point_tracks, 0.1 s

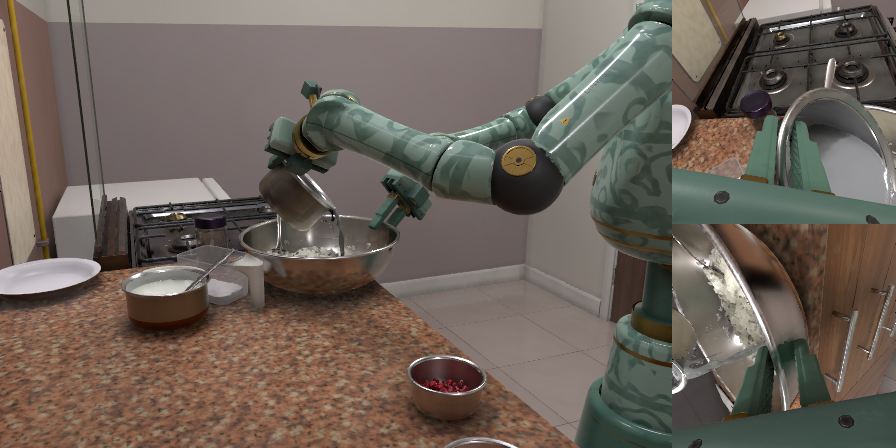R 87 9 1174, -61 75 -25, 55 63 55, 20. L -100 -106 1040, -48 23 85, 86 31 41, 13. Camera 1282, -1 -97 -25
0: (413.0, 183.4, 1.204)
1: (373.2, 221.1, 1.163)
2: (383.3, 233.6, 1.185)
10: (308.4, 139.7, 0.938)
11: (286.8, 166.4, 1.046)
12: (270.1, 160.0, 1.033)

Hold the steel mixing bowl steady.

0: (413.2, 184.1, 1.204)
1: (373.7, 222.2, 1.164)
2: (382.5, 233.3, 1.183)
10: (309.9, 139.1, 0.938)
11: (286.0, 164.9, 1.045)
12: (272.5, 159.4, 1.034)
